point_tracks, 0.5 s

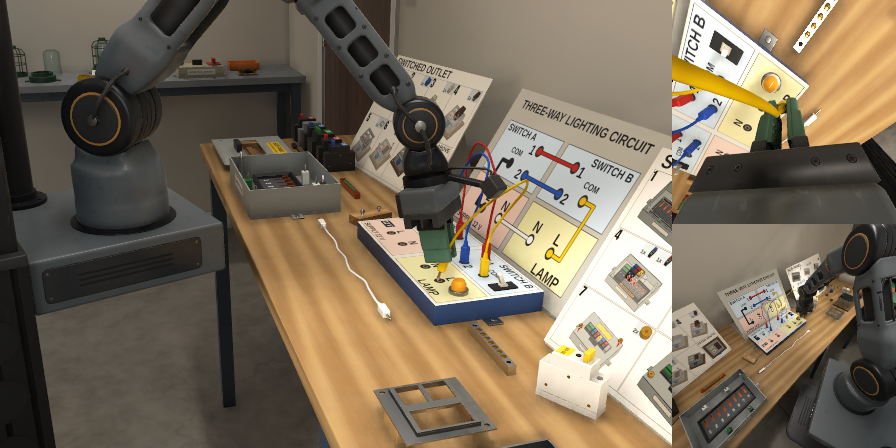R 150 40 1025, 19 95 24, -46 30 -84, 11. Base. Camera 492, 1 -94 -35
0: (425.4, 169.7, 0.996)
1: (442.5, 247.2, 1.038)
2: (435.3, 254.3, 1.012)
base: (0.000, 0.000, 0.000)

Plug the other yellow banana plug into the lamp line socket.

0: (399.4, 164.8, 1.057)
1: (433.2, 237.6, 1.068)
2: (426.4, 241.5, 1.053)
